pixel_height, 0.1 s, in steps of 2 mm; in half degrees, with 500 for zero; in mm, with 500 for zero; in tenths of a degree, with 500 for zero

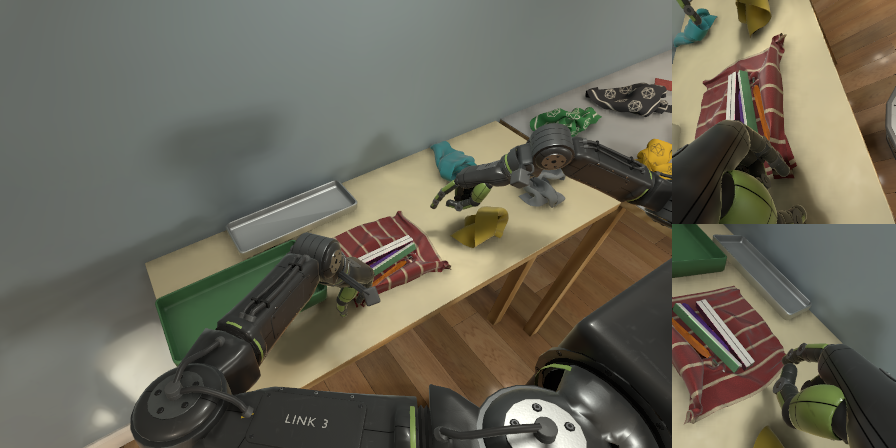R 263 630 604, -9 99 -14, -82 1 58, 0, tips 33 78 95, 29 110 121, 5 40 64, -10 38 59, -22 37 55. L 17 705 427, -11 98 -14, -66 -18 -73, 19, tips 15 -23 124, 15 -71 125, 6 -43 74, -10 -40 66, -21 -39 60. Base. Camera 1515, -2 74 68, 100 2 0

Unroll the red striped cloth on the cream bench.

R462213442t500500500i500500500m500500500r500500501l500500500 L351305403500500500499t500500500i500500500m500500500r500500500l500500500 B500500500
